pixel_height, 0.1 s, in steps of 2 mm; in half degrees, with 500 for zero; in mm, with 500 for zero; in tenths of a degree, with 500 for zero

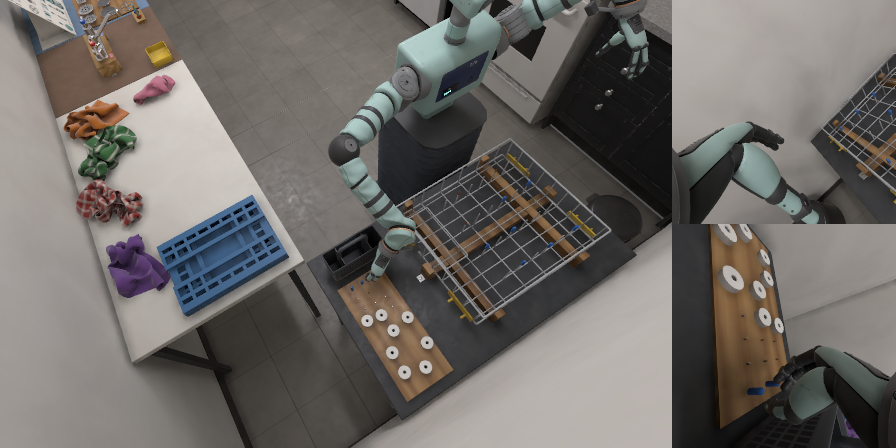R 9 1177 406, -30 94 16, -47 0 -88, 20, tips 13 23 104, 20 55 105, 5 55 105. L 642 734 785, 0 100 0, -52 0 85, 81, tips 13 10 103, 18 -89 104, 3 -90 105. Base. Camera 2101, -9 89 44, 100 10 0

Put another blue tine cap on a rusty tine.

R372272456500500500499t501500500i500500500m500499500 L614063683 B500500500
